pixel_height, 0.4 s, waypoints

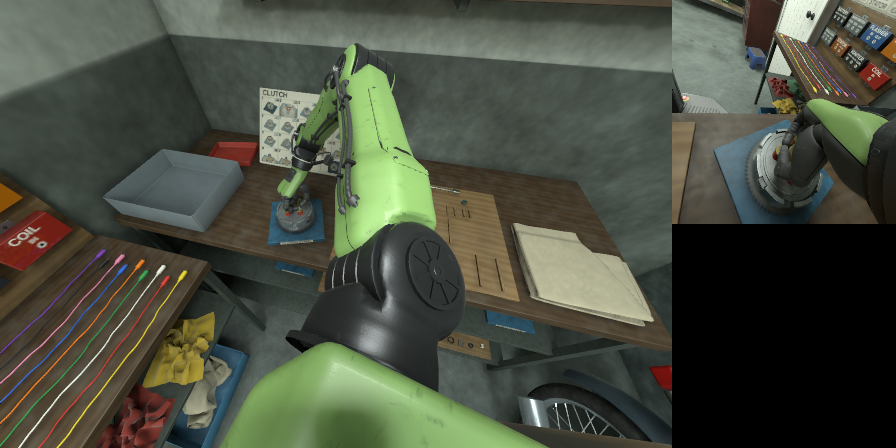R -122 552 493, 12 99 -9, -76 3 -65, 2, tips 17 33 106, 19 55 109, 7 44 64, -10 42 58. Base. Head -66 52. Camera 645, 0 79 61, 100 0 0

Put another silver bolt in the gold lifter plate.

R298208093500500500508t500495500i500507499m500501499r500500500 B500500500
